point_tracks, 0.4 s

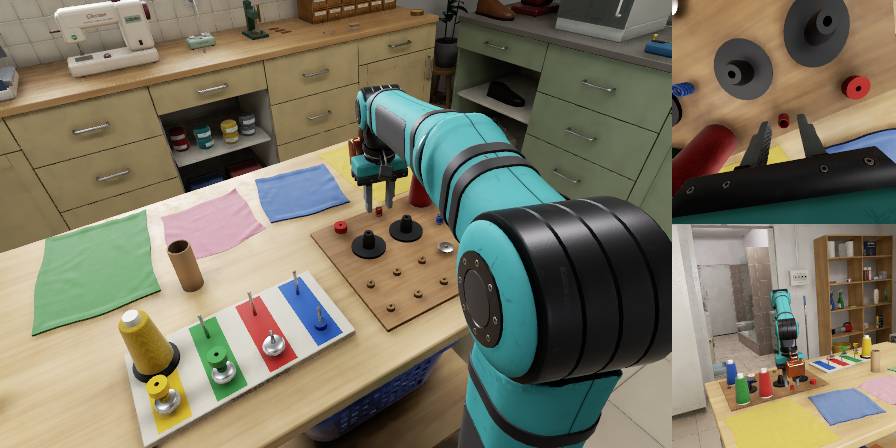R 96 -45 908, 5 78 63, -96 21 -19, 37. Camera 579, -6 -78 -63
0: (378.7, 155.8, 0.833)
1: (389.7, 200.5, 0.914)
2: (366.0, 205.6, 0.903)

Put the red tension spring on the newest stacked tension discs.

0: (378.8, 160.6, 0.841)
1: (389.6, 204.4, 0.921)
2: (366.1, 209.6, 0.911)
